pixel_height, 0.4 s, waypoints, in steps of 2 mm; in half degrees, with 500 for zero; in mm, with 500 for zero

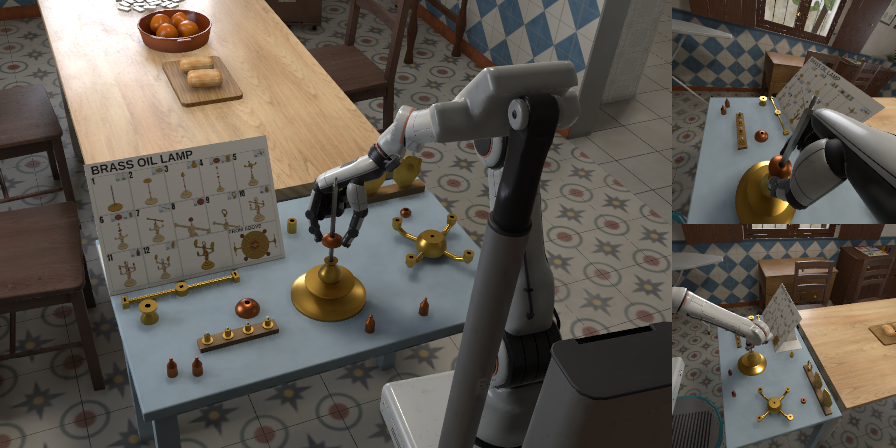R 48 1050 1301, -7 94 -33, -97 1 24, 23, tips 22 36 176, 22 97 177, 9 64 89, -14 61 79, -31 60 72. Camera 1975, 3 62 79, 100 -5 0

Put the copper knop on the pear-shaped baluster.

R331250442501500500485t500513497i502487497m500500500r500500500l501500500
